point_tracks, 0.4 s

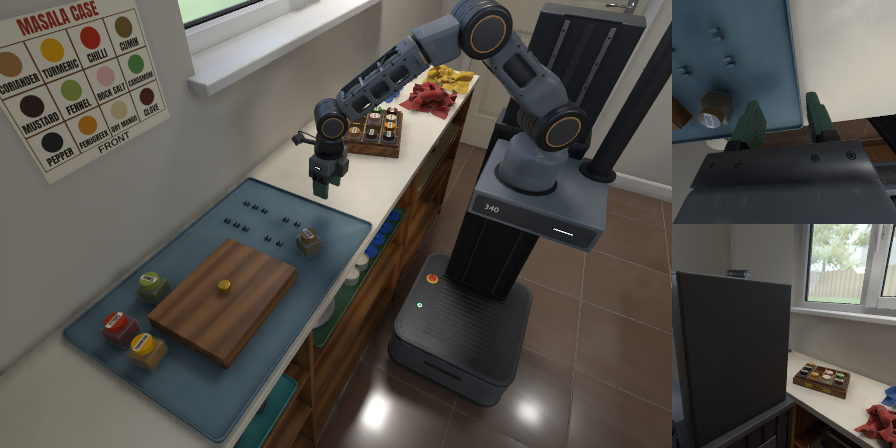R -23 -96 973, -6 71 71, 49 -60 64, 51. Base. Camera 703, 2 -72 -69
0: (328.3, 144.9, 0.888)
1: (318.8, 192.9, 0.950)
2: (333.1, 177.9, 0.996)
base: (0.000, 0.000, 0.000)

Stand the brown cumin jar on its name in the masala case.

0: (309.3, 175.1, 0.821)
1: (298.3, 222.7, 0.888)
2: (322.7, 210.1, 0.920)
base: (0.000, 0.000, -0.001)
